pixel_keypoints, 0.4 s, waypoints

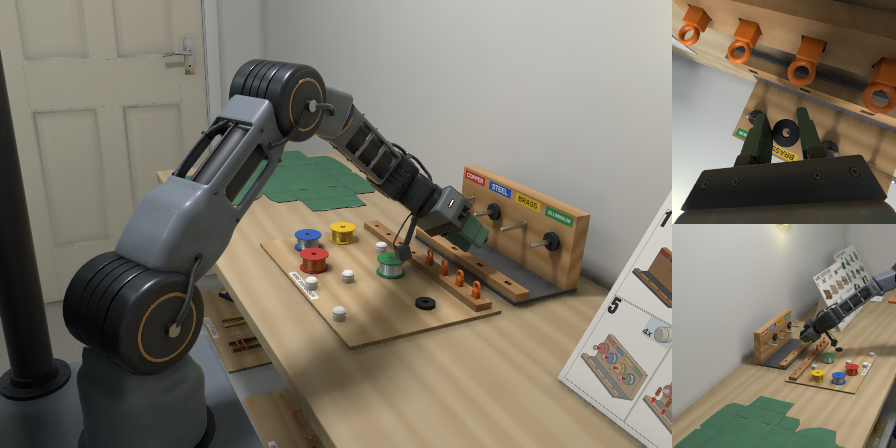R 245 25 1119, 78 59 20, -37 18 91, 32. Base. Camera 1314, 2 -93 -37

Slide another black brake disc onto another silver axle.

R591459505645517518638519492 B500500500
